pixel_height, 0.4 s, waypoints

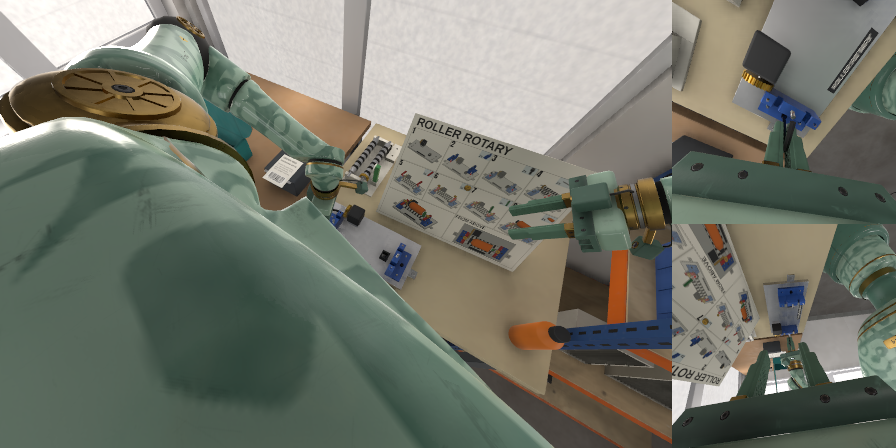R 326 374 204, -62 75 23, -35 0 -94, 41. L -26 583 339, -2 100 0, -25 0 -97, 4. Base. Head 50 62. Camera 663, 0 88 47, 100 0 0

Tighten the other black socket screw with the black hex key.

R517221288500499500500 L326214080500600499496 B500501500
